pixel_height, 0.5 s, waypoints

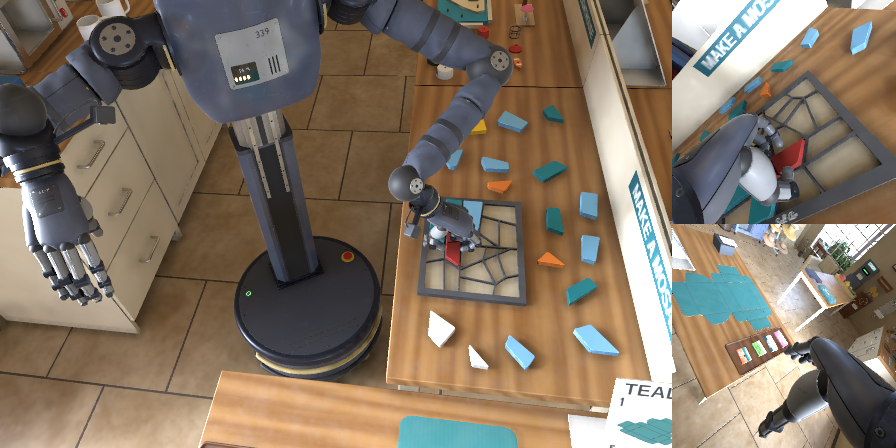R -394 573 440, 0 100 0, 36 0 -93, 96, tips 15 -12 123, 21 106 124, 4 106 125, -13 107 122, -28 104 102. L 175 957 703, 2 100 0, -99 2 16, 19, tips 17 -23 107, 17 -69 108, 6 -45 63, -10 -42 56, -22 -42 51. Base. Camera 978, -7 76 64, 100 9 0

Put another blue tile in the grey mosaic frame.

R098258405 L462224043500486500523t498515510i498483510m500501510r500502508l500502506 B500500500
